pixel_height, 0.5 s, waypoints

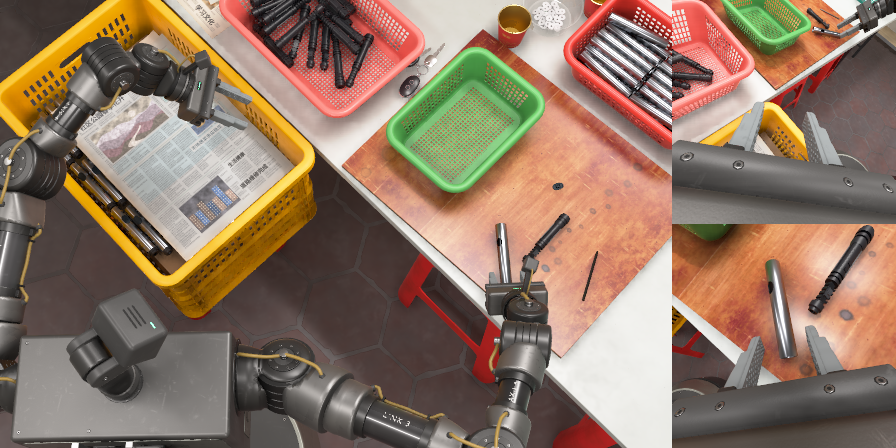R 267 1821 542, -2 76 64, 100 0 4, 50. L -247 1644 830, 79 59 -13, -12 -6 -99, 46. Camera 1867, -4 94 34, 100 4 0

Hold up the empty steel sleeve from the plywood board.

R505277028499501500500 L242111223
